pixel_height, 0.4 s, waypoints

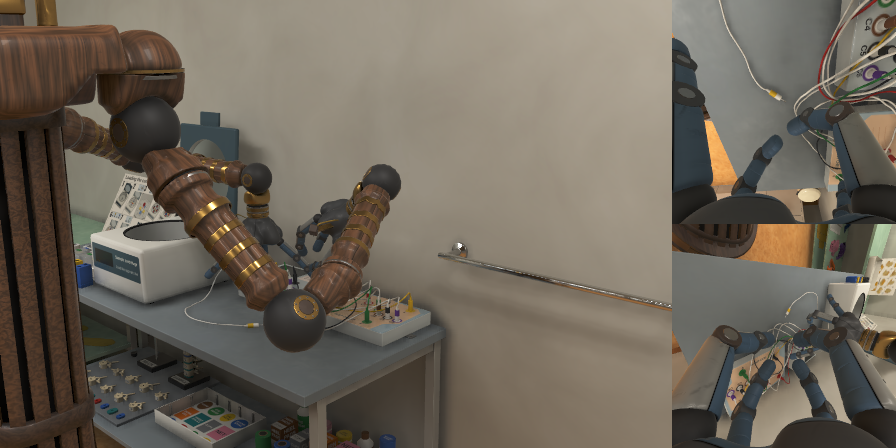R -52 484 1644, -51 71 49, 13 -50 86, 44, tips 0 -32 179, 32 0 179, 0 32 179, -32 0 179. L -214 618 1873, 0 100 0, 8 0 100, 16, tips 0 19 163, 143 0 161, 0 -16 163, -146 0 157. Base. Camera 755, 0 24 97, 100 1 0

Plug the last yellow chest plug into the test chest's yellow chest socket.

R316255270500500500501t500500500i501500500m500501500r500500500 L261306061500500499490t500494497i502500498m500507496r502500502 B500500500
